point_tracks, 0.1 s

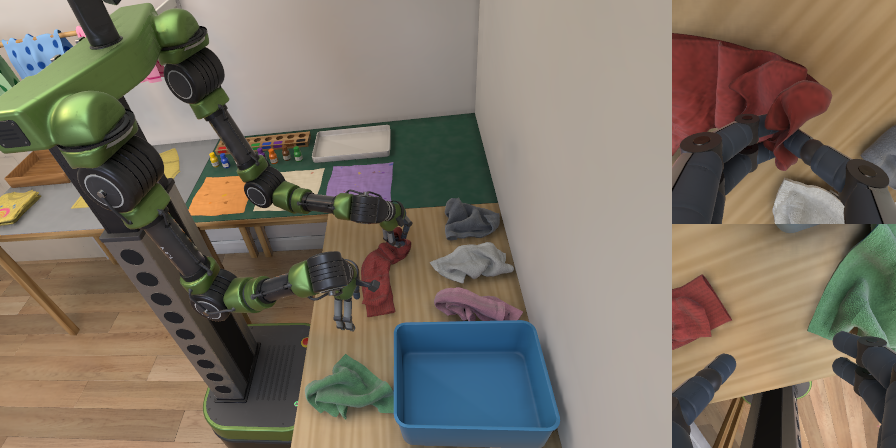R 39 213 1114, 17 73 66, -27 68 -68, 78, tips 0 -48 146, 12 47 147, -12 47 147. L 206 47 1406, 35 60 72, 73 -65 19, 0, tips 0 7 143, 12 -9 145, -12 -9 145. Base. Camera 1062, -17 -73 -66
0: (343.1, 277.5, 1.035)
1: (355.5, 293.2, 1.147)
2: (345.9, 325.1, 1.081)
3: (0.000, -0.048, 0.146)
4: (0.012, 0.047, 0.147)
5: (-0.012, 0.047, 0.147)
10: (390.9, 214.5, 1.320)
11: (402.9, 235.8, 1.408)
12: (398.4, 240.0, 1.404)
13: (0.000, 0.007, 0.143)
14: (0.012, -0.009, 0.145)
15: (-0.012, -0.009, 0.145)
base: (0.000, 0.000, 0.000)

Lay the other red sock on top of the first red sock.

0: (343.1, 277.4, 1.035)
1: (355.5, 293.1, 1.148)
2: (345.9, 325.0, 1.081)
3: (0.000, -0.048, 0.145)
10: (382.4, 221.5, 1.312)
11: (399.5, 237.2, 1.402)
12: (395.4, 242.0, 1.401)
13: (0.000, -0.001, 0.139)
14: (0.012, -0.002, 0.143)
15: (-0.012, -0.003, 0.143)
base: (0.000, 0.000, 0.001)
